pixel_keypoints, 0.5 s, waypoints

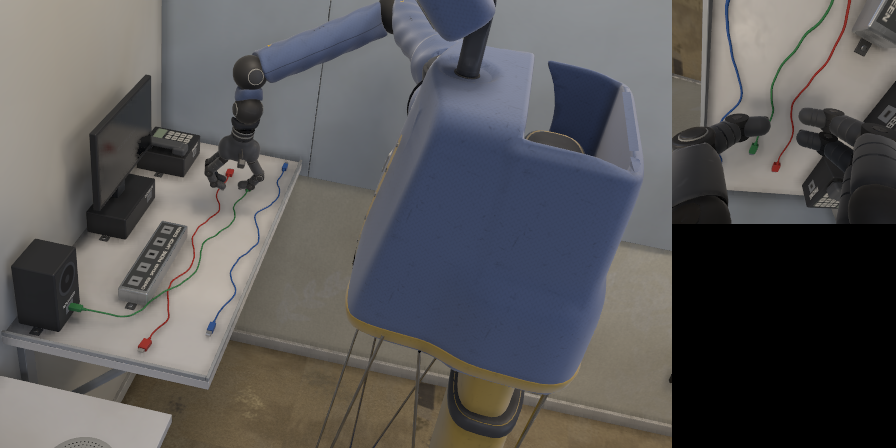R -293 -106 2178, -25 72 65, -97 -13 -23, 32, tips 0 -28 159, 15 26 160, -15 27 160. Base. Camera 1289, 13 -81 -57

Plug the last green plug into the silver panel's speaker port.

R417371570421425562408420570t500500500i500501500m500501500 B500500500
